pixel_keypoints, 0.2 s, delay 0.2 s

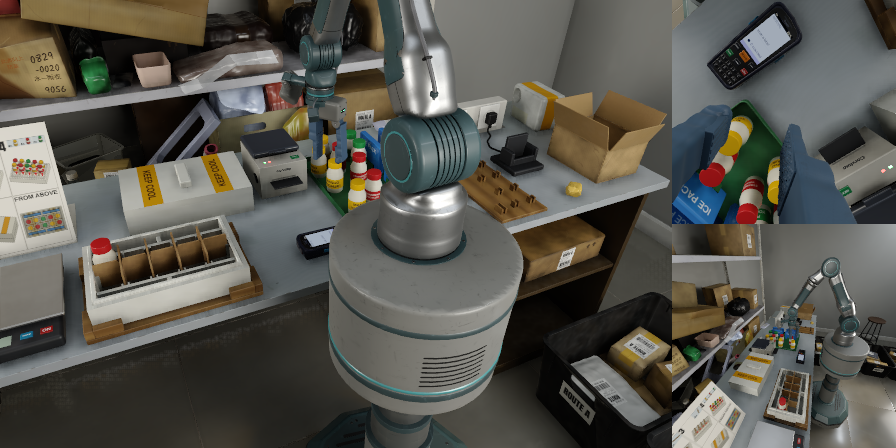R -39 -174 1258, -2 82 58, -88 -28 37, 48. Base. Camera 790, 1 -81 -58

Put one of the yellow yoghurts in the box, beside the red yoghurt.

R513338548523408545500398547 B500500500
